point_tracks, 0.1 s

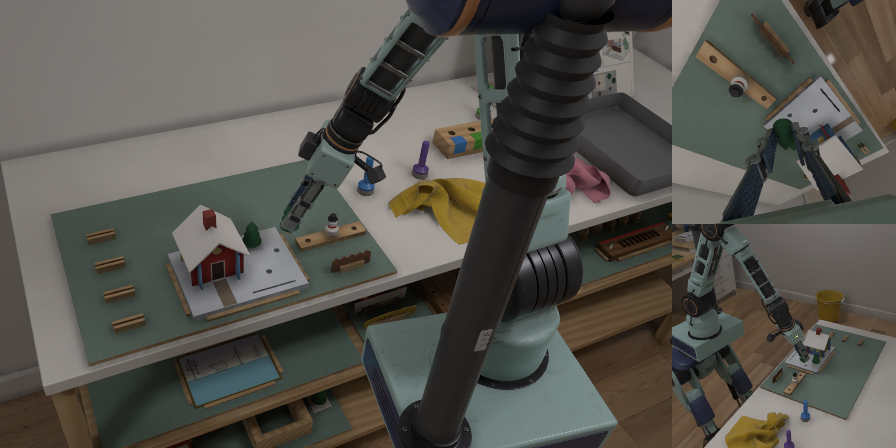R -77 -19 1194, -47 65 60, -7 65 -75, 27. Base. Camera 884, 8 -75 -66
0: (322.3, 166.1, 1.122)
1: (293.6, 204.2, 1.212)
2: (290.4, 221.1, 1.176)
base: (0.000, 0.000, 0.000)

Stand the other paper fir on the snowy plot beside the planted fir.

0: (312.2, 176.4, 1.125)
1: (283.9, 214.1, 1.215)
2: (280.6, 230.1, 1.181)
